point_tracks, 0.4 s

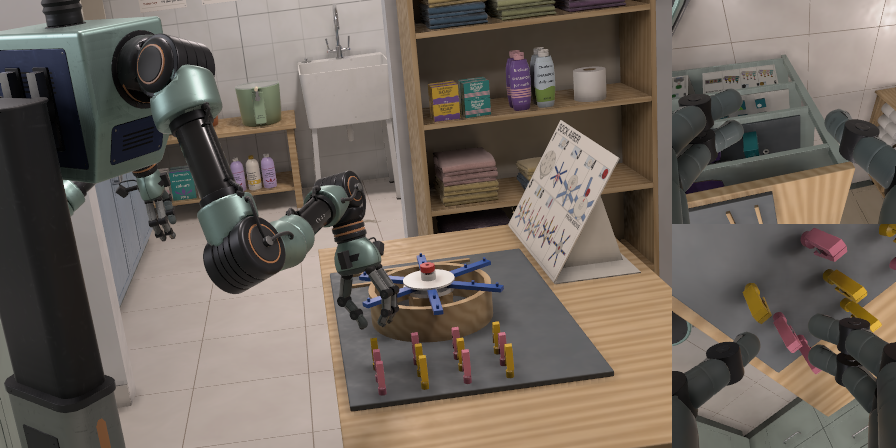R 67 170 1678, 27 96 2, 79 -21 -58, 32, tips 0 -25 145, 12 24 146, -12 24 146. L -390 5 2179, 27 84 47, 2 -49 87, 54, tips 0 36 145, 12 -35 147, -12 -35 146. Base. Camera 789, -12 -95 -30
0: (354.5, 253.2, 1.676)
1: (360.7, 319.4, 1.693)
2: (383.9, 315.2, 1.663)
3: (0.000, -0.025, 0.145)
4: (0.012, 0.024, 0.146)
5: (-0.012, 0.024, 0.146)
10: (149.7, 180.9, 2.123)
11: (171.1, 217.4, 2.211)
12: (165.5, 233.1, 2.147)
13: (0.000, 0.036, 0.145)
14: (0.012, -0.035, 0.147)
15: (-0.012, -0.035, 0.146)
base: (0.000, 0.000, 0.000)

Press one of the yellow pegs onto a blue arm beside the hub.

0: (352.6, 261.1, 1.684)
1: (358.7, 326.8, 1.702)
2: (381.7, 322.9, 1.672)
10: (150.3, 180.9, 2.123)
11: (171.6, 217.3, 2.211)
12: (166.0, 233.1, 2.146)
14: (0.012, -0.036, 0.146)
15: (-0.012, -0.036, 0.146)
